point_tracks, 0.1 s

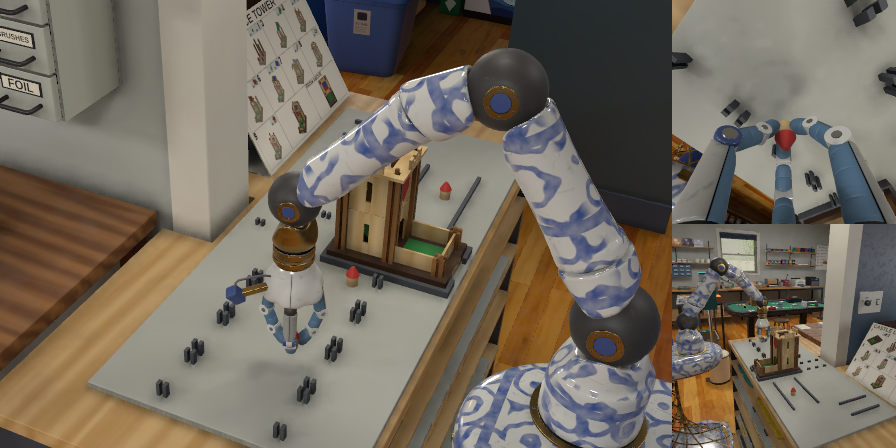R -66 173 1379, -5 82 57, 5 -57 82, 13, tips 0 -13 145, 13 8 146, -13 7 146. Base. Camera 991, 4 -82 -57
0: (292.5, 275.0, 1.311)
1: (289.8, 345.7, 1.365)
2: (291.9, 330.8, 1.393)
3: (0.000, -0.013, 0.145)
4: (0.013, 0.008, 0.146)
5: (-0.013, 0.007, 0.146)
base: (0.000, 0.000, 0.000)

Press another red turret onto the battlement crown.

0: (292.2, 274.9, 1.311)
1: (289.7, 346.2, 1.364)
2: (291.9, 330.2, 1.394)
3: (0.000, 0.010, 0.131)
4: (-0.017, -0.010, 0.122)
5: (0.017, -0.009, 0.123)
base: (0.000, 0.000, 0.001)
